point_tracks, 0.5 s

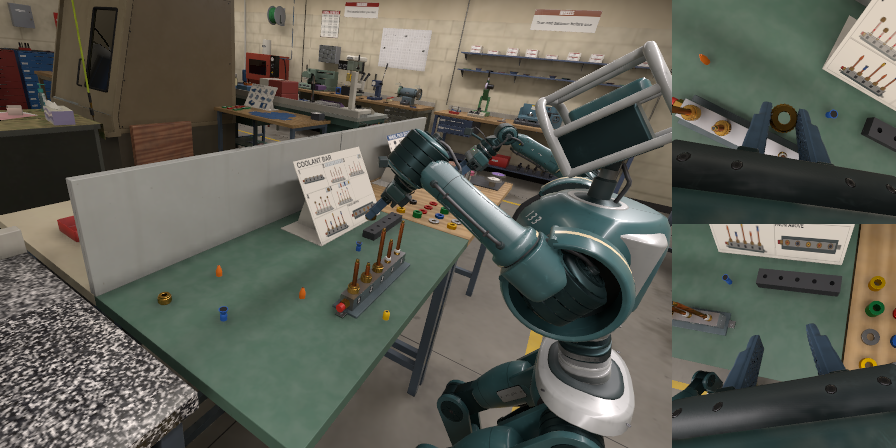R 404 -165 1234, -68 60 43, 22 -40 89, 50. L 102 -32 1012, -63 61 48, 31 -36 88, 28. Base. Camera 586, 10 -90 -42
0: (481.2, 151.8, 1.182)
1: (452.5, 178.3, 1.202)
2: (450.9, 172.7, 1.265)
10: (401.3, 183.8, 0.955)
11: (372.6, 208.9, 1.034)
12: (368.9, 214.6, 0.991)
base: (0.000, 0.000, 0.000)

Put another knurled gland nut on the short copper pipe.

0: (481.3, 151.8, 1.182)
1: (452.5, 178.3, 1.202)
2: (450.9, 172.7, 1.265)
10: (433.8, 199.3, 0.973)
11: (402.7, 224.5, 1.040)
12: (401.6, 227.1, 1.023)
